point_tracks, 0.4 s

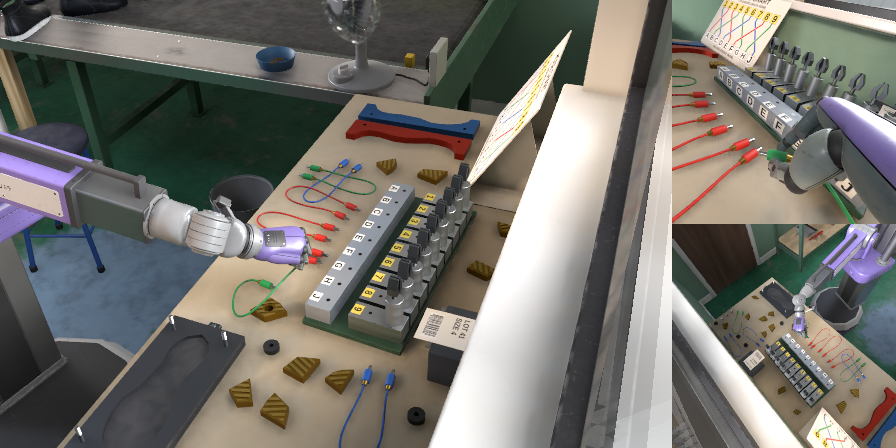R -75 62 1401, 22 43 87, 96 -24 -12, 0, tips 16 36 122, 16 61 122, 7 33 73, -8 29 66, -17 31 58. Base. Camera 962, -4 -79 -61
0: (279.9, 228.5, 1.296)
1: (292.3, 255.4, 1.402)
2: (301.9, 253.0, 1.400)
3: (0.016, 0.036, 0.122)
4: (0.016, 0.061, 0.122)
5: (0.007, 0.033, 0.073)
6: (-0.008, 0.029, 0.066)
7: (-0.017, 0.031, 0.058)
base: (0.000, 0.000, 0.000)

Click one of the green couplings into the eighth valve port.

0: (279.8, 214.2, 1.291)
1: (295.2, 252.6, 1.383)
2: (304.7, 249.1, 1.382)
3: (0.017, 0.043, 0.119)
4: (0.017, 0.054, 0.120)
6: (-0.009, 0.030, 0.064)
7: (-0.016, 0.031, 0.059)
